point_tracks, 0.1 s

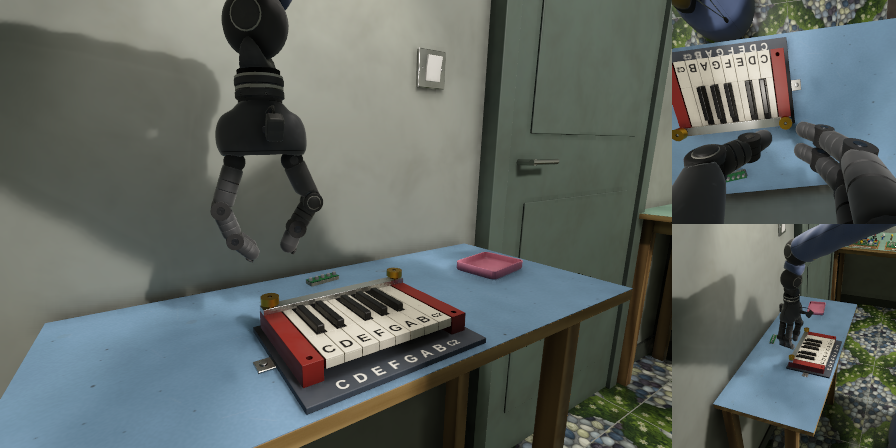R -90 22 461, 2 98 20, -95 8 -31, 29, tips 0 -27 176, 15 25 178, -15 25 178. Base. Camera 1047, -1 -98 -20
0: (262.1, 147.7, 0.437)
1: (285.8, 237.6, 0.469)
2: (248.7, 241.1, 0.453)
3: (0.000, -0.027, 0.176)
4: (0.015, 0.025, 0.178)
5: (-0.015, 0.025, 0.178)
base: (0.000, 0.000, 0.000)

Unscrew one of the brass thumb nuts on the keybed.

0: (263.9, 177.0, 0.444)
1: (287.7, 263.7, 0.476)
2: (249.7, 267.6, 0.462)
3: (0.000, -0.028, 0.177)
4: (0.015, 0.026, 0.178)
5: (-0.015, 0.026, 0.178)
